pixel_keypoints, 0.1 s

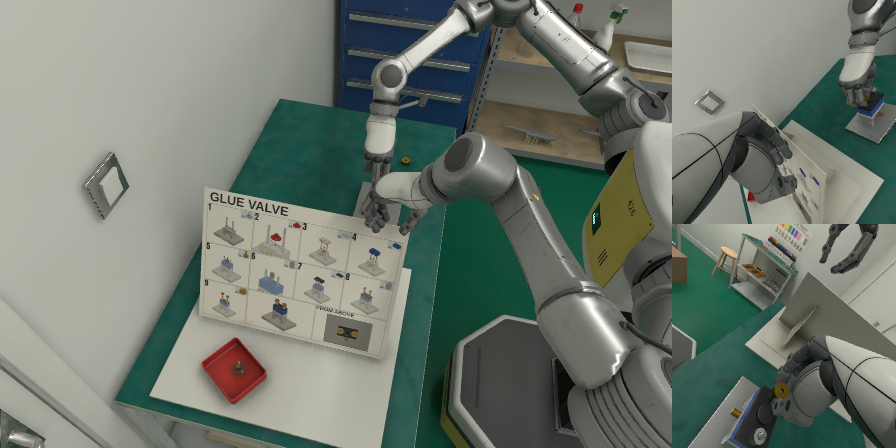R 110 -117 1155, -2 64 77, -21 75 -63, 17, tips 16 32 134, 26 65 135, 7 65 135, -11 47 60. L 104 -2 848, -2 65 76, 86 41 -32, 24, tips 15 -30 134, 25 -71 135, 6 -71 135, -11 -72 131. Base. Camera 963, 2 -64 -77

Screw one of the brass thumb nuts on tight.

R548370500544423496542432504t500503499i500498499m500499499r500499500 L565425500566504501547491499t500500500i500500500r500501500
